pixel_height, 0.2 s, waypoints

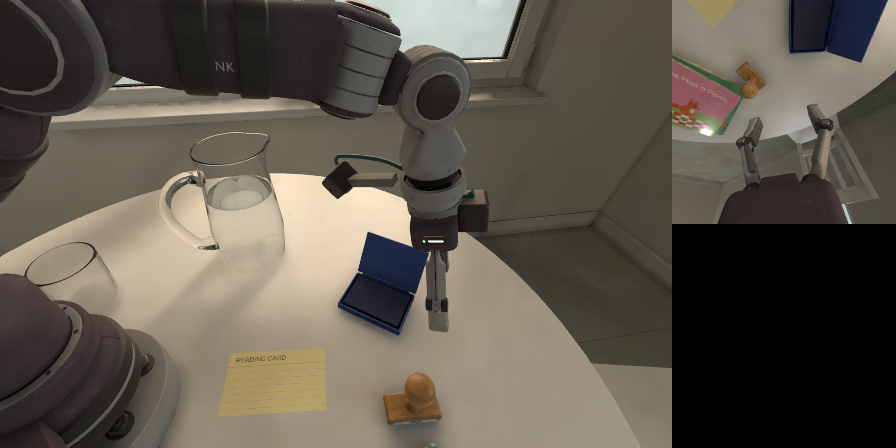R 102 237 180, 25 97 -5, 27 -2 96, 59. Camera 395, 0 65 76, 100 0 0

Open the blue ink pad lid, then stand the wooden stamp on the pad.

R436344141499493507502
